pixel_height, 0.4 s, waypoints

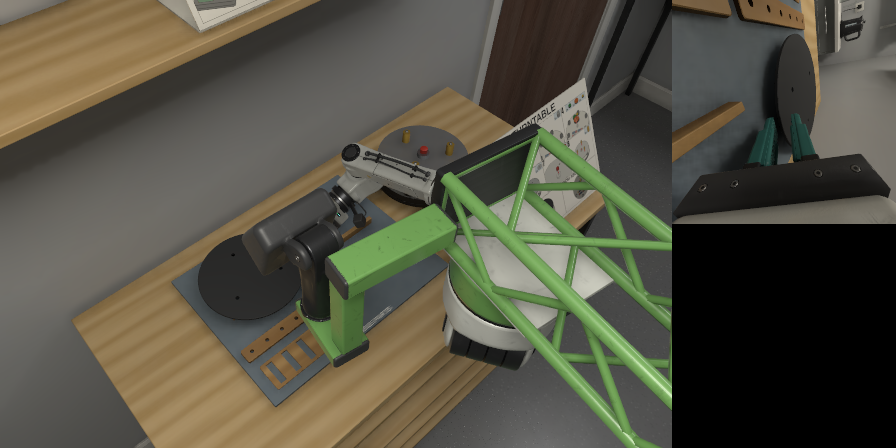R -97 1071 831, -72 44 -54, -35 -90 -27, 22. Base. Camera 1120, -1 77 63, 100 1 0

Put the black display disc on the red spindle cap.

R289249033500500500500
